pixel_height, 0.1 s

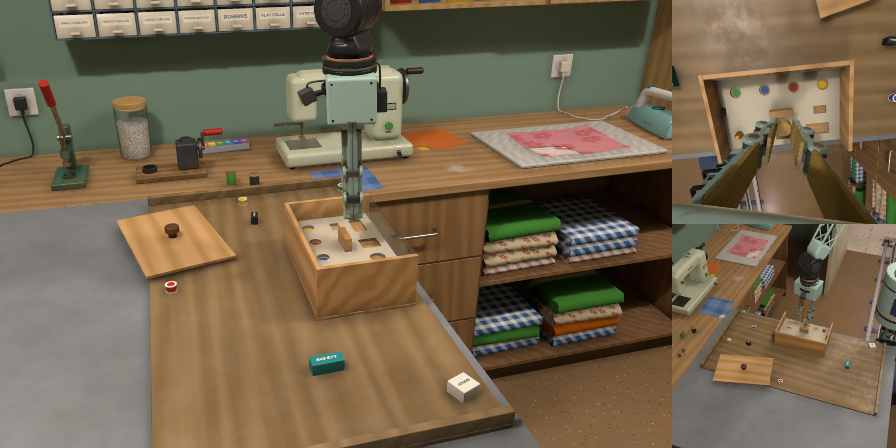R 28 467 1056, 3 100 2, -3 -2 100, 25. Camera 622, 0 44 90, 100 0 0

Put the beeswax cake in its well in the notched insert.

R370213148498489497496
